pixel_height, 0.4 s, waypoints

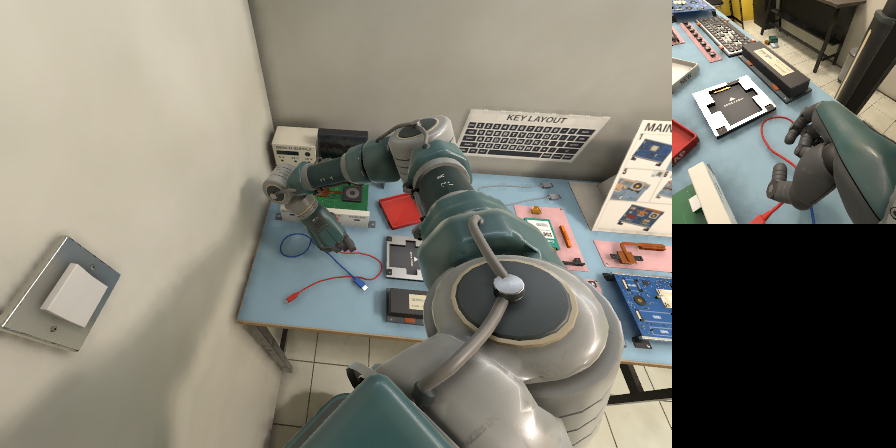R 29 656 412, 44 87 23, 48 -1 -88, 15, tips 17 26 107, 17 67 108, 7 43 74, -10 40 66, -21 39 59. Base. Head -42 55. Camera 719, 0 82 57, 100 0 0

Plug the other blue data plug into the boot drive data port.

R355245062498550499499t500500500i500500500m500500500r500500500l501500500 B500500500
